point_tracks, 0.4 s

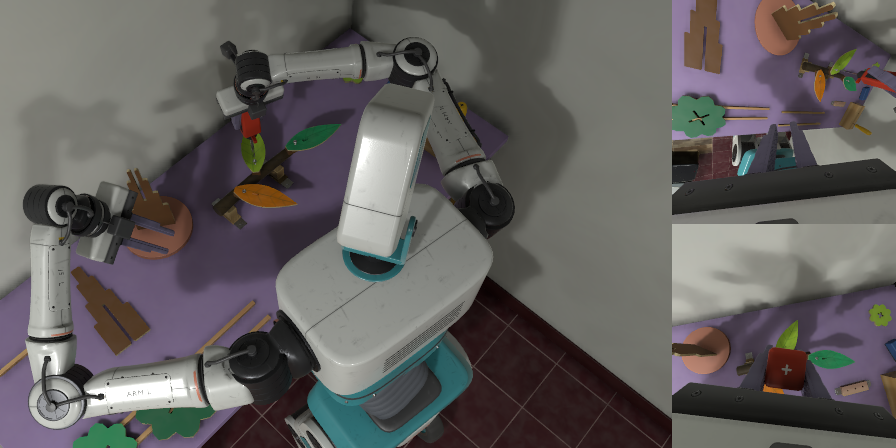R -197 -233 1488, -17 19 97, 89 -39 23, 42. L -324 30 1252, 44 23 87, 30 -95 10, 24. Base. Camera 1422, 2 -49 -87
0: (248.8, 98.0, 1.372)
1: (233.3, 122.9, 1.481)
2: (259.0, 113.2, 1.495)
10: (115.1, 224.6, 1.148)
11: (165.6, 228.2, 1.254)
12: (157.9, 250.4, 1.250)
base: (0.000, 0.000, 0.000)

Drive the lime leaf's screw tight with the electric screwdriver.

0: (249.4, 100.9, 1.380)
1: (236.2, 124.7, 1.490)
2: (257.5, 116.6, 1.502)
10: (115.3, 224.7, 1.148)
11: (165.8, 228.2, 1.254)
12: (158.1, 250.5, 1.250)
